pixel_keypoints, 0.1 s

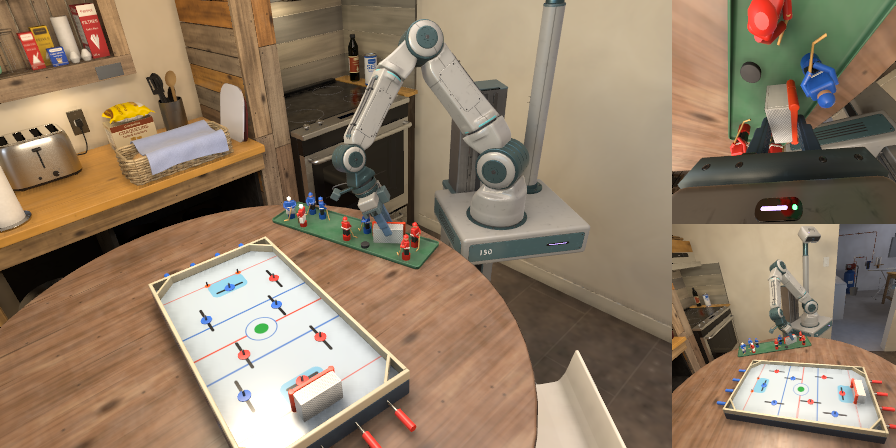R 142 8 1241, 49 78 39, 19 -54 82, 35. Base. Camera 1677, -8 -85 -52

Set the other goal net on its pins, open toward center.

R525428478545490480547477475 B500500500
